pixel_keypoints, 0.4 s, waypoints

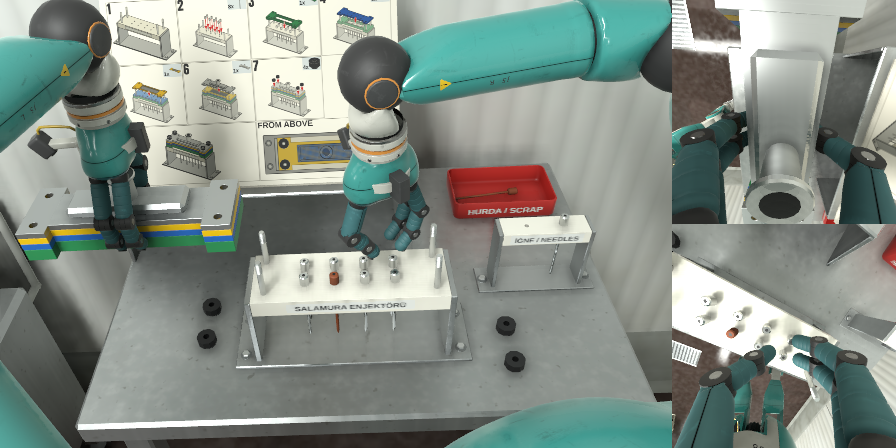R 59 21 749, 9 70 71, 85 -43 31, 17, tips 0 -18 145, 12 17 146, -12 17 146. L -242 -5 741, 5 75 66, -1 -67 75, 51, tips 0 33 145, 12 -35 147, -12 -35 146. Base. Camera 692, -5 -75 -66

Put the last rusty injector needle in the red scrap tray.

R504421492500535503533541469t500500500i500501500m500500500 L271364494306465487294511502t500458480i500536488m500536488 B500500500
